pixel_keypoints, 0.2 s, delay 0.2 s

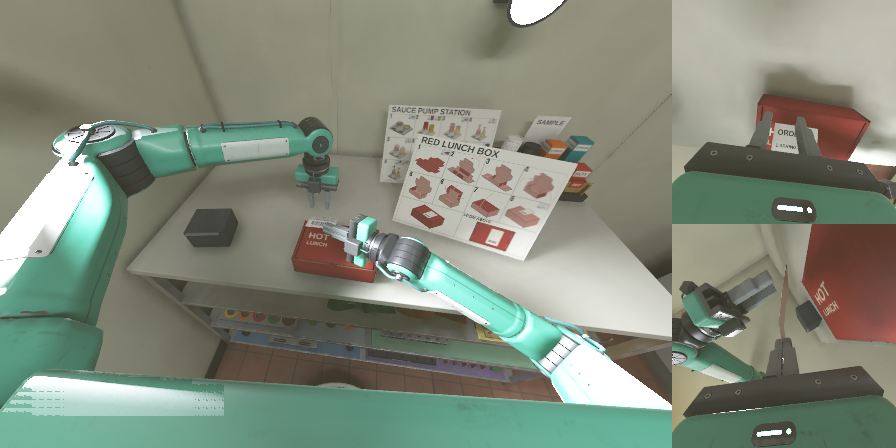R -19 11 574, -82 -30 49, -6 89 45, 0. L -49 -60 673, 0 68 73, 98 13 -12, 35. Base. Head 3 47. Camera 600, 0 -67 -74

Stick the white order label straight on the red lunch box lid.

R556542508513513512513519506 L480418500492470500474467500
